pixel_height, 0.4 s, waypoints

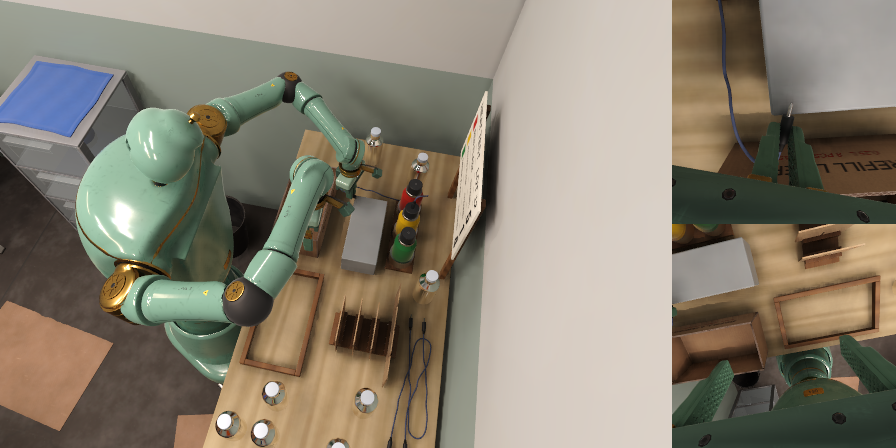R -35 982 563, 0 100 0, -18 0 -98, 110. L 75 1238 834, 6 100 -3, -49 1 -87, 11. Base. Camera 1355, 2 87 50, 100 -2 0

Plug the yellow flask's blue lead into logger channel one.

R313225373 L348196114500470500490 B500500500
